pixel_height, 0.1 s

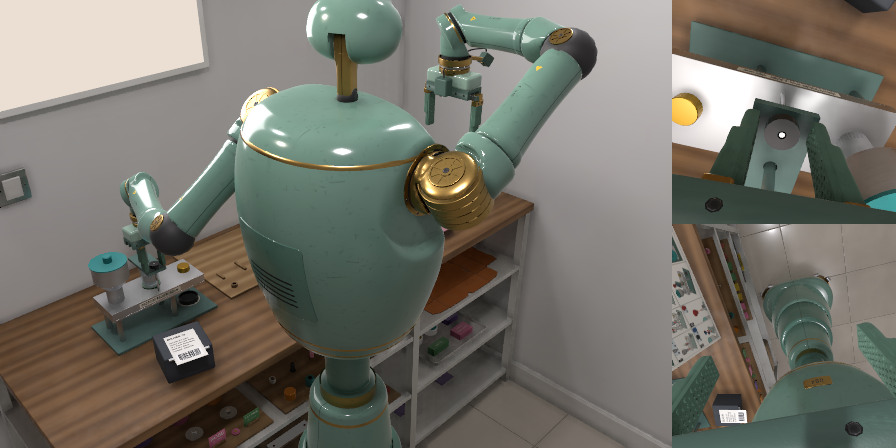R 235 531 1388, 0 100 0, 68 0 -74, 110. L -495 917 1470, 0 100 0, -71 0 -70, 38. Base. Camera 1113, -1 48 87, 100 3 0

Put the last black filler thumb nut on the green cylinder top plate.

R450124582 L153262198500499500500 B500500500
